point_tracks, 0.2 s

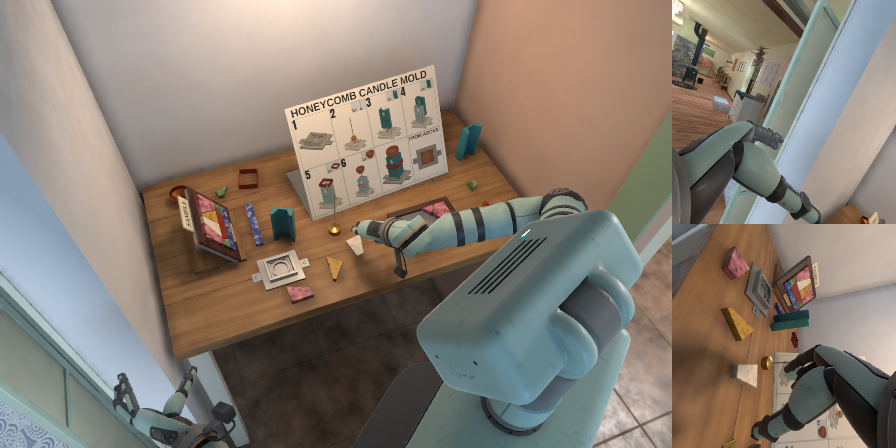R 82 26 1239, 10 11 99, -93 -34 14, 49, tips 12 -3 104, 13 81 105, 5 36 63. L -266 228 771, -21 -57 79, 98 -8 21, 81, tips 13 10 103, 18 -89 104, 3 -89 105. Base. Camera 1077, 0 -61 -79
0: (367.3, 228.6, 1.121)
1: (383.0, 238.6, 1.235)
2: (355.9, 228.8, 1.244)
3: (0.012, -0.003, 0.104)
4: (0.013, 0.081, 0.105)
5: (0.005, 0.036, 0.063)
10: (151.1, 449.6, 0.676)
11: (191.5, 371.2, 0.782)
12: (120.9, 380.4, 0.761)
13: (0.013, 0.010, 0.103)
14: (0.018, -0.089, 0.104)
15: (0.003, -0.089, 0.105)
base: (0.000, 0.000, 0.000)

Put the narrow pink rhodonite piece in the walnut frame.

0: (348.8, 240.7, 1.101)
1: (362.8, 247.1, 1.219)
2: (334.1, 242.1, 1.222)
10: (150.9, 449.7, 0.676)
11: (191.4, 371.3, 0.782)
12: (120.7, 380.5, 0.761)
